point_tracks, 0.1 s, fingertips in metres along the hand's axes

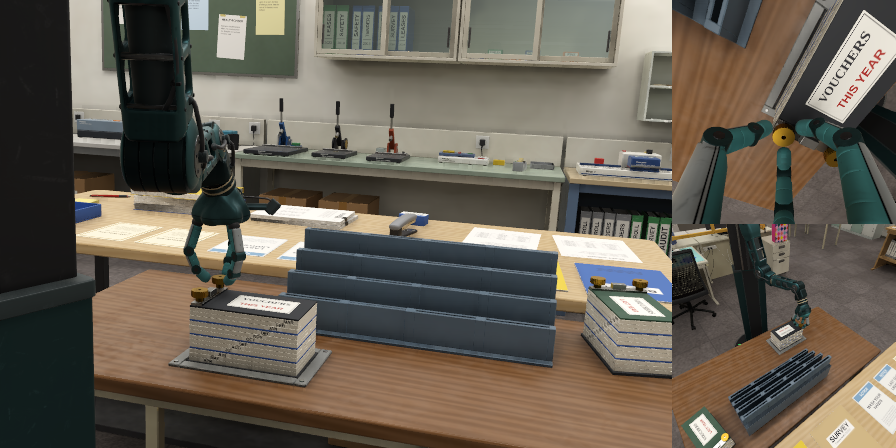R -204 87 1214, -4 98 18, -29 16 -94, 33, tips 0 -24 152, 22 12 152, -22 12 152. Base. Camera 461, 4 -98 -19
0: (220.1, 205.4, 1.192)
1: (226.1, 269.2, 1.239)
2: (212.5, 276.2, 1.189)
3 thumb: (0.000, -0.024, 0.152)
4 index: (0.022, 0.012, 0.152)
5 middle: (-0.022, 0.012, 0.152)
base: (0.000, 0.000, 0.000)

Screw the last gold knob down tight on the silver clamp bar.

0: (220.2, 206.8, 1.192)
1: (225.3, 270.9, 1.236)
2: (213.4, 277.1, 1.193)
3 thumb: (0.000, -0.021, 0.152)
4 index: (0.018, 0.010, 0.152)
5 middle: (-0.020, 0.011, 0.152)
